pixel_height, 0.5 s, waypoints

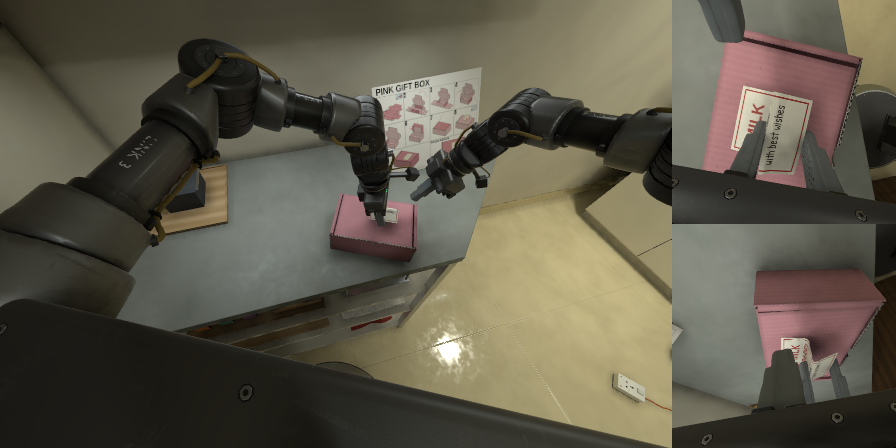R 217 508 459, -51 86 2, 1 4 -100, 0. L 125 541 417, 26 96 0, -19 6 -98, 36. Base. Head 11 54. Camera 653, 0 81 58, 100 0 0

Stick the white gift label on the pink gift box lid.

R395194134496493539500 L381214110506500499490 B500500500 E499500
